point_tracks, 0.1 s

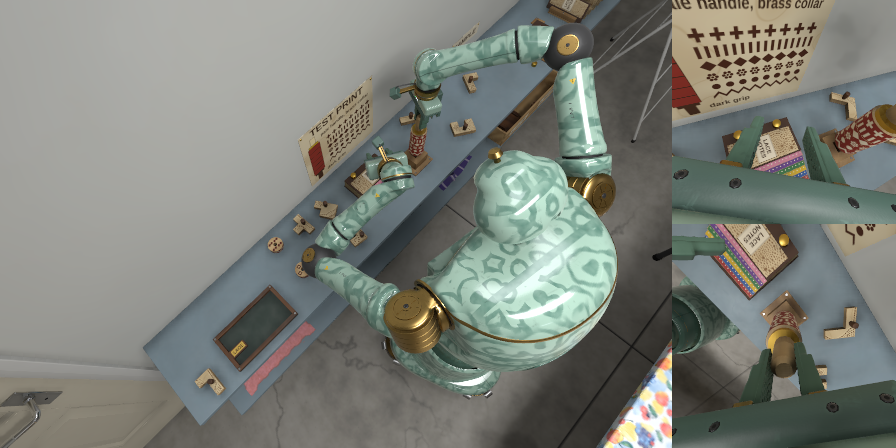R 250 -306 1146, 8 39 92, -32 -86 39, 25. L 126 -206 1153, -13 -46 88, 97 -25 2, 46. Base. Camera 1182, -9 -38 -92
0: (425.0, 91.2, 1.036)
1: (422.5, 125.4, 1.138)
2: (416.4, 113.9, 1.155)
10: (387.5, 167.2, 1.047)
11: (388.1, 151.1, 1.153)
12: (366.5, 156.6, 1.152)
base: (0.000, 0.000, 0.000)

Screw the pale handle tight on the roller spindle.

0: (425.1, 90.6, 1.034)
1: (421.9, 123.6, 1.138)
2: (417.0, 114.4, 1.151)
10: (387.5, 167.3, 1.047)
11: (388.1, 151.1, 1.153)
12: (366.5, 156.7, 1.152)
